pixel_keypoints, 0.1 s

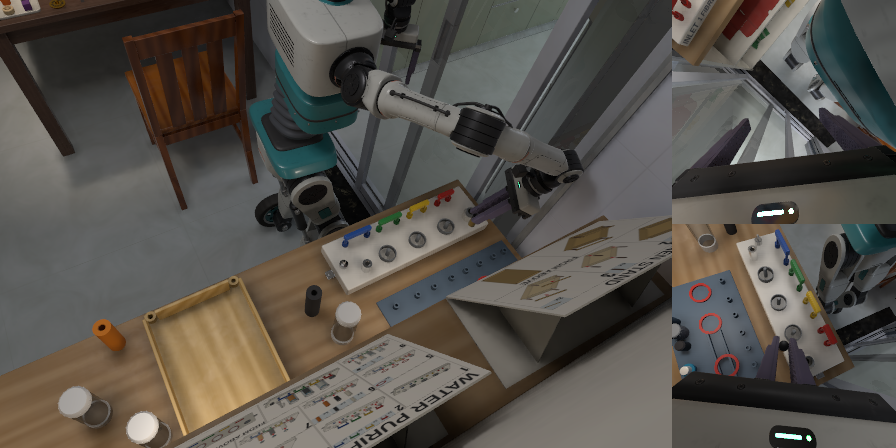R 375 -23 1249, -57 42 71, 4 -85 53, 18. L 144 -441 1390, -8 52 85, -99 -16 0, 128. Base. Camera 1164, 9 -52 -85

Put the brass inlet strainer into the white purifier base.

R678446513641476521642464517 L555226500523271500572283500 B500500500
